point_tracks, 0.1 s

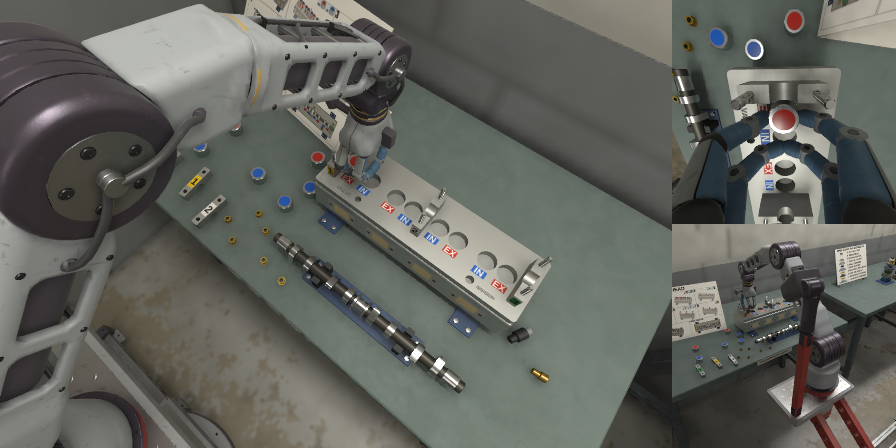R 53 -111 729, 1 43 90, 64 -70 33, 29, tips 18 -22 147, 18 22 147, -18 5 142, -18 -6 142. Base. Camera 1639, -1 -42 -91
0: (366.4, 123.4, 0.621)
1: (354.6, 173.4, 0.721)
2: (370.1, 157.1, 0.737)
3: (0.018, -0.022, 0.147)
4: (0.018, 0.022, 0.147)
5: (-0.018, 0.005, 0.142)
6: (-0.018, -0.006, 0.142)
base: (0.000, 0.000, 0.000)

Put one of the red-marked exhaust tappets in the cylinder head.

0: (366.1, 124.9, 0.624)
1: (356.9, 171.9, 0.727)
2: (367.6, 160.6, 0.738)
3: (0.018, -0.004, 0.140)
4: (0.018, -0.006, 0.136)
5: (-0.018, -0.005, 0.136)
6: (-0.018, 0.005, 0.136)
